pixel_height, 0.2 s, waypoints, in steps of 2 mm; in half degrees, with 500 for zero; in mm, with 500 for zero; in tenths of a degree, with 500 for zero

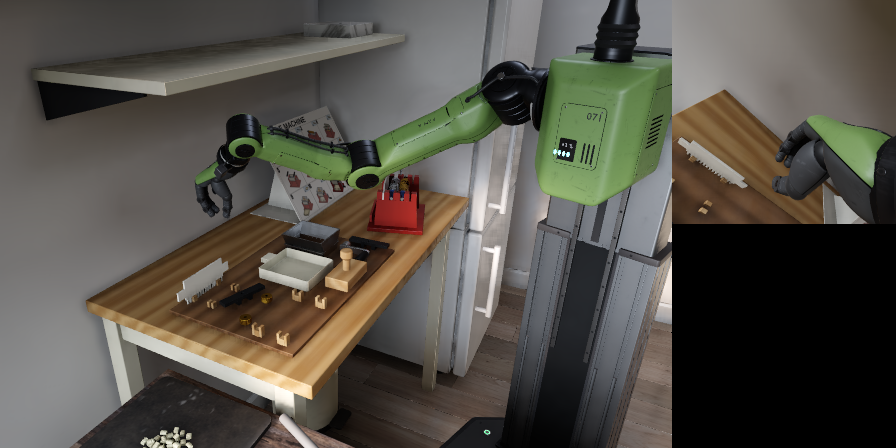R -263 458 1086, 9 98 19, -87 -2 50, 20, tips 15 29 124, 24 64 125, 7 65 125, -10 40 66. Base. Camera 1467, 0 41 91, 100 0 0

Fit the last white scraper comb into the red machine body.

R219209505500500500501t500500500i500500500m500500500r500500500 B532500504
